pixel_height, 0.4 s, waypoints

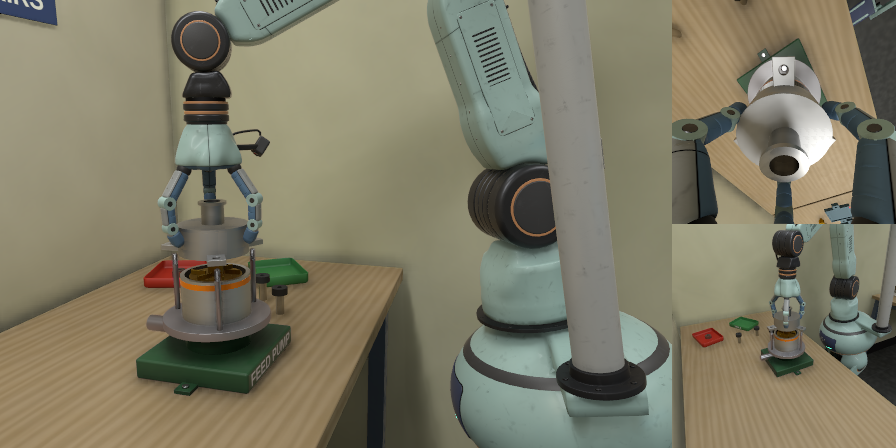R -174 160 718, 0 100 0, 25 0 -97, 91, tips 0 -54 146, 48 27 147, -45 26 146. Base. Camera 356, 0 20 98, 100 0 0

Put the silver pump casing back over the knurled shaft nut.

R212234190500500500485t500521497i472484494m529484493 B500500500
